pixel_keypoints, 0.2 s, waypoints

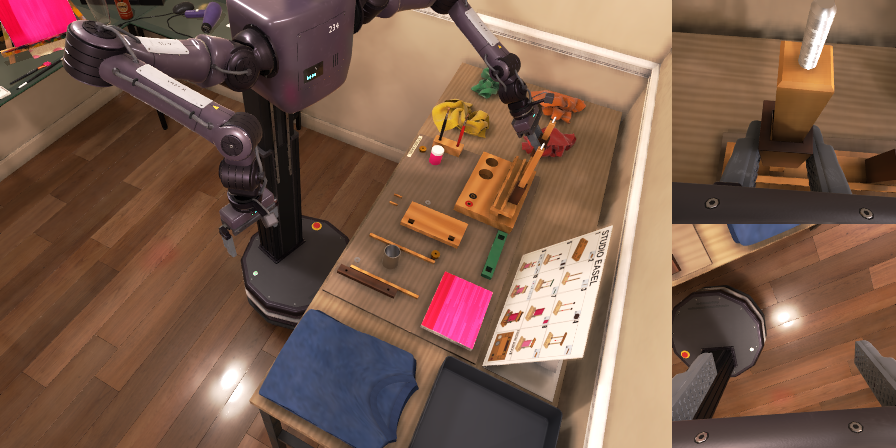R -189 26 1043, -3 60 80, -70 56 -45, 110. L 662 -257 1482, 58 72 38, -49 68 -54, 31. Base. Camera 2000, 3 -61 -80

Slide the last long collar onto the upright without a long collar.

R410465500 L681353525695398530696393518
